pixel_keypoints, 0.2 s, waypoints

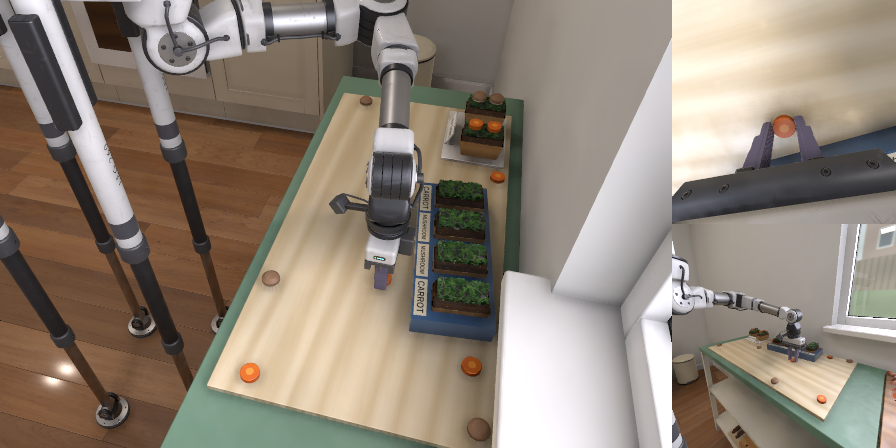R 81 88 920, 1 70 72, 25 -69 67, 29. Base. Camera 1545, 0 -70 -71

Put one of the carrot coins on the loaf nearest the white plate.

R552490488544579490549550487 B500499500
